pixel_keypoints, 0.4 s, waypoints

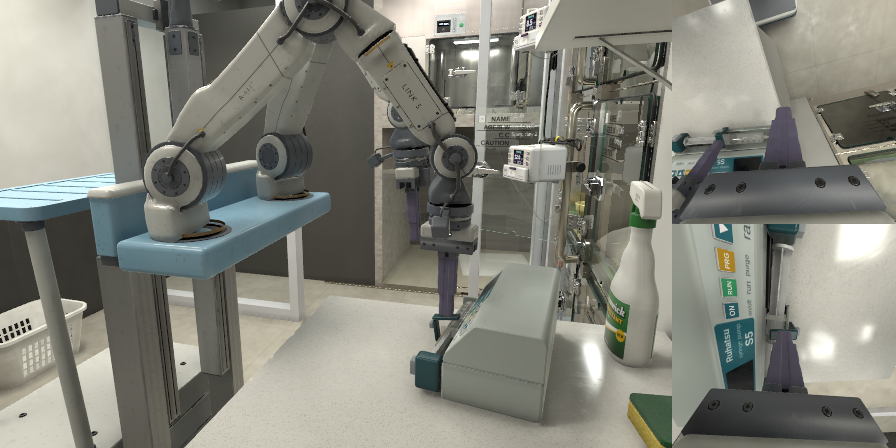R 179 135 751, 2 97 23, -88 -9 46, 0. L 161 20 940, 9 98 20, 47 -21 85, 0. Camera 375, -2 -97 -22

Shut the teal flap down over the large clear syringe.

R617525495621633495609630495 L574426500579511503575515497
